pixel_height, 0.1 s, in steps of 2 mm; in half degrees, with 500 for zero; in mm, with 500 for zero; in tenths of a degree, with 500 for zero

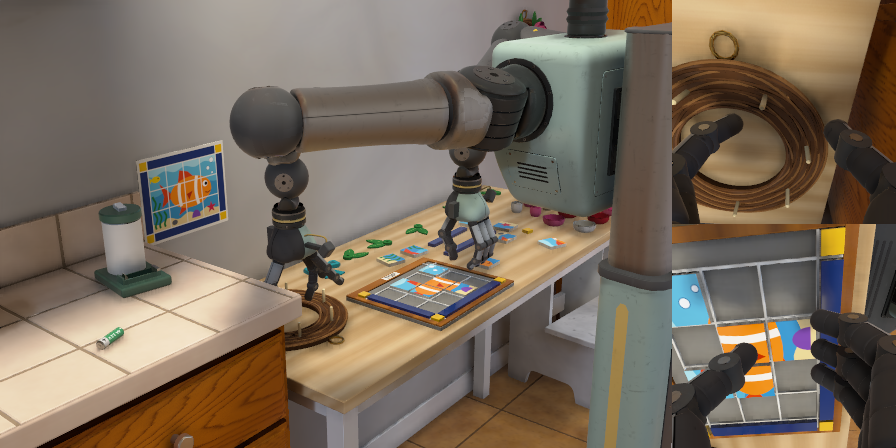R 259 609 1582, 0 100 0, 75 0 -66, 39, tips 0 -29 145, 23 28 147, 0 28 146, -23 28 147. L -94 589 1333, 1 100 2, -67 2 -74, 60, tips 0 39 145, 23 -101 131, 0 -38 147, -23 -102 129. Base. Camera 1410, -1 32 95, 100 3 0

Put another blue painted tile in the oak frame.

R471243406500502501501i500500500m500500500r500501500 L293298410500500500499t500501500i500497497m500500500r500500500 B500500500
